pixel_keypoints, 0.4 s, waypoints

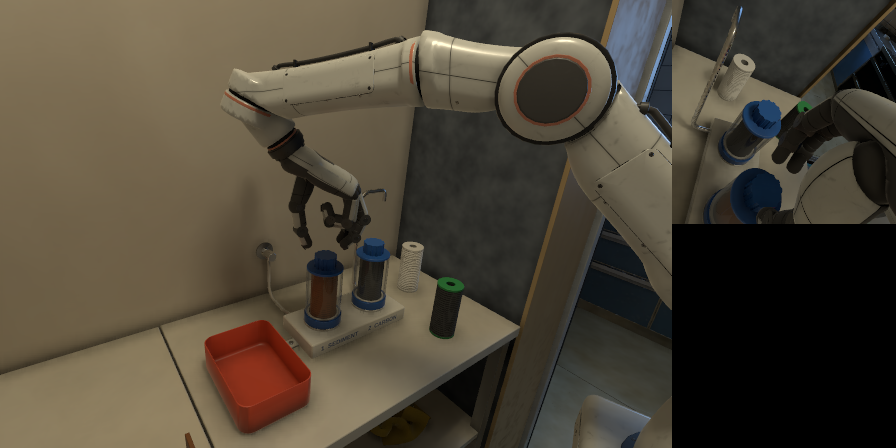R -22 29 738, -6 93 37, 96 -5 26, 52, tips 22 31 176, 33 104 178, 9 105 177, -14 57 93, -31 55 84. Base. Camera 1326, 6 -93 -37

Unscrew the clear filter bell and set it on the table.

R492459524470543534508546511t499495500i500502501m500502500r500500501l500500501 B500500500
